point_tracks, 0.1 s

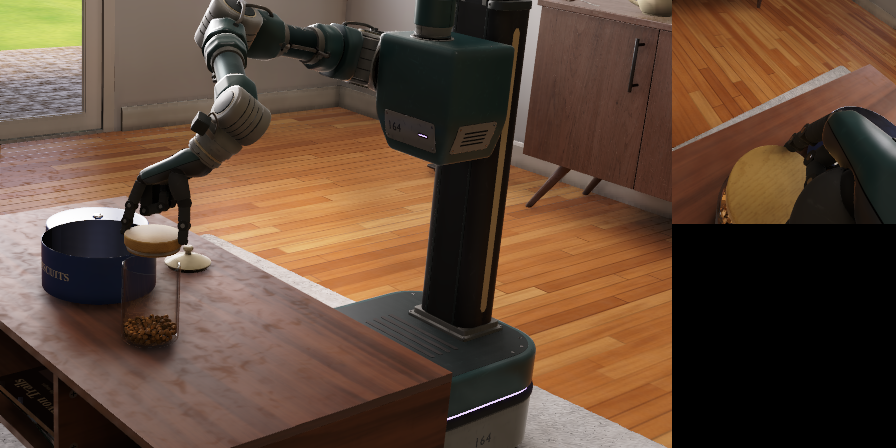R -279 11 1724, -16 99 1, -95 -15 28, 57, tips 16 -1 125, 16 95 127, 6 45 63, -10 43 56, -21 42 51. Camera 1182, 7 -94 -32
0: (165.8, 153.0, 1.722)
1: (176.2, 234.0, 1.713)
2: (131.3, 226.2, 1.734)
3: (0.016, -0.001, 0.125)
4: (0.016, 0.095, 0.127)
5: (0.006, 0.045, 0.063)
6: (-0.010, 0.043, 0.056)
7: (-0.021, 0.042, 0.051)

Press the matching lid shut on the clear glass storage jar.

0: (162.2, 159.5, 1.718)
1: (167.5, 239.9, 1.710)
2: (131.6, 233.5, 1.727)
3: (0.018, 0.046, 0.120)
4: (0.019, 0.048, 0.121)
7: (-0.021, 0.042, 0.052)
